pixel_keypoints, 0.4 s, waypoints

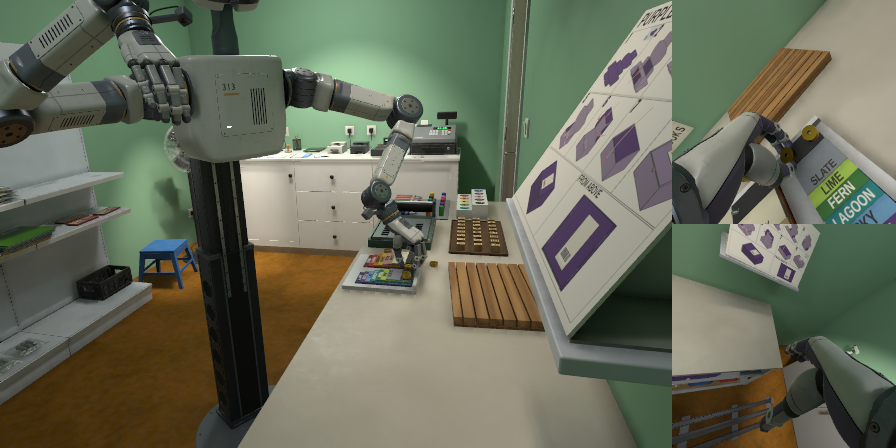R -281 -184 756, 5 95 29, 64 20 -74, 96, tips 15 -12 123, 21 106 124, 4 106 125, -13 107 122, -28 104 102. L 210 118 1297, 5 95 30, -88 -10 47, 18, tips 16 -30 124, 24 -63 125, 6 -62 125, -10 -41 57, -21 -40 52. Base. Camera 559, -5 -95 -29

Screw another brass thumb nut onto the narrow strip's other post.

R322222499 L572501499570557501572562498t500487496i499504499m500506498r500498498l500499499 B500500500
